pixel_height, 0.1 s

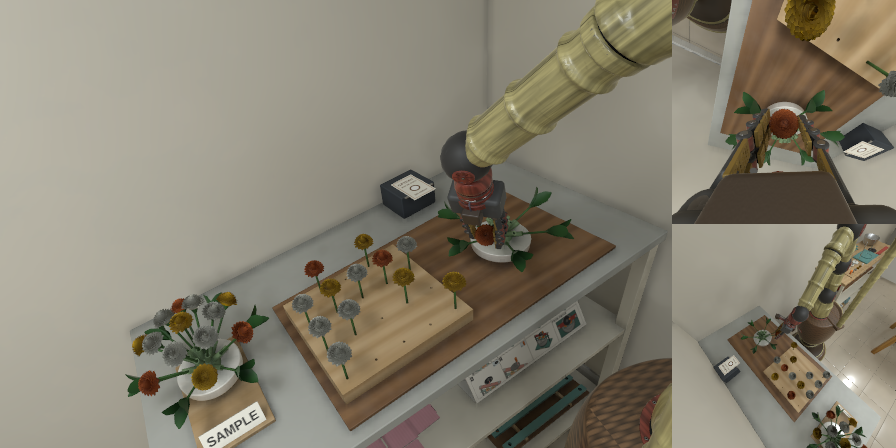R 198 606 705, 21 91 37, -87 0 50, 43. Base. Camera 761, -12 59 80, 98 20 0

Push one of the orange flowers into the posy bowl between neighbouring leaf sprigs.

R485233153500500500490 B500500500
